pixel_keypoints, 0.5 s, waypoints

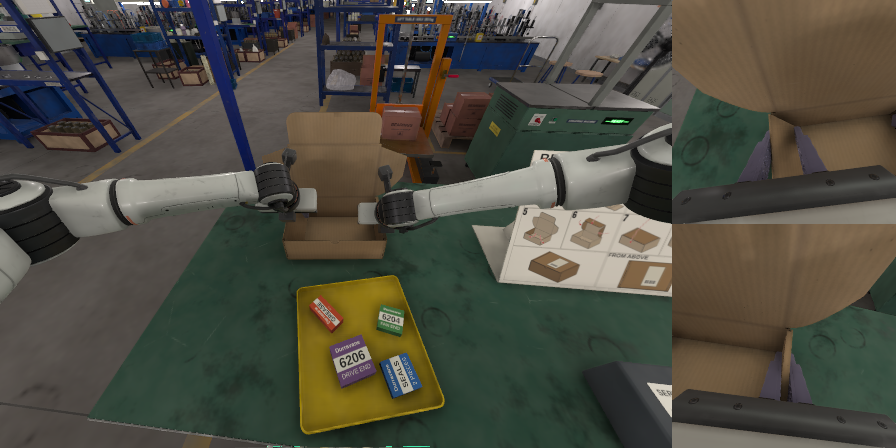R 117 -20 663, 0 3 100, 100 -1 0, 9. L -110 -31 643, -1 14 99, 100 -1 1, 38. Base. Head 0 46. Camera 485, 0 -70 -72

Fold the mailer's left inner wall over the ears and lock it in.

R547484506534490505541490505 L453483537464490532457490532 B500500500 E500500
